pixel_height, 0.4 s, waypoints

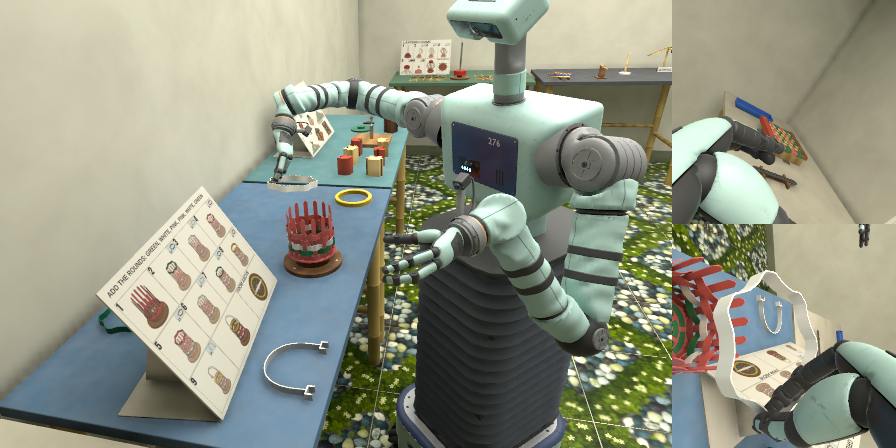R -175 404 1069, -46 88 -13, 29 1 -96, 13, tips 18 32 105, 17 42 103, 3 73 105. L 63 346 566, -98 15 9, 10 3 99, 81, tips 13 10 103, 18 -89 104, 3 -89 105. Base. Camera 641, -2 46 89, 100 5 0

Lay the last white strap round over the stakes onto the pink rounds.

R289183216500488499487t501505499i500495498m500500500 L388254295
